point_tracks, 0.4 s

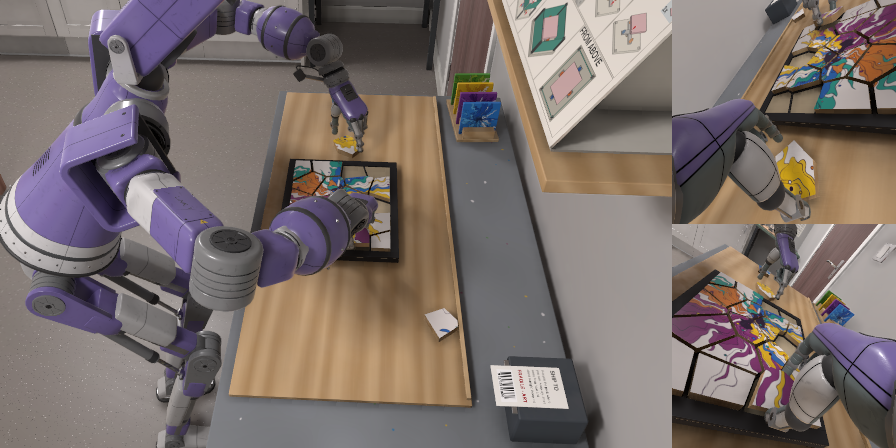R 39 17 1328, 5 60 80, 31 -77 56, 29, tips 15 16 124, 15 76 125, 6 45 63, -10 43 56. L 29 -214 1590, 0 72 69, -65 -52 54, 55, tips 15 1 124, 15 -95 126, 6 -43 74, -10 -40 66. Base. Camera 986, 0 -72 -69
0: (352.3, 194.7, 1.232)
1: (350.4, 240.6, 1.314)
2: (357.3, 222.3, 1.342)
3: (0.015, 0.016, 0.124)
4: (0.015, 0.076, 0.125)
5: (0.006, 0.045, 0.063)
6: (-0.010, 0.043, 0.056)
10: (347.5, 96.2, 1.507)
11: (336.8, 130.8, 1.610)
12: (356.7, 144.3, 1.569)
13: (0.015, 0.001, 0.124)
14: (0.015, -0.095, 0.126)
15: (0.006, -0.043, 0.074)
16: (-0.010, -0.040, 0.066)
base: (0.000, 0.000, 0.000)

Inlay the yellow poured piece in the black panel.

0: (352.2, 198.2, 1.239)
1: (351.4, 240.7, 1.325)
2: (356.1, 228.2, 1.344)
3: (0.016, 0.028, 0.123)
4: (0.016, 0.065, 0.124)
10: (347.4, 101.3, 1.517)
11: (337.7, 136.0, 1.619)
12: (355.7, 148.3, 1.582)
13: (0.015, -0.004, 0.124)
14: (0.015, -0.090, 0.126)
15: (0.006, -0.043, 0.075)
16: (-0.010, -0.040, 0.065)
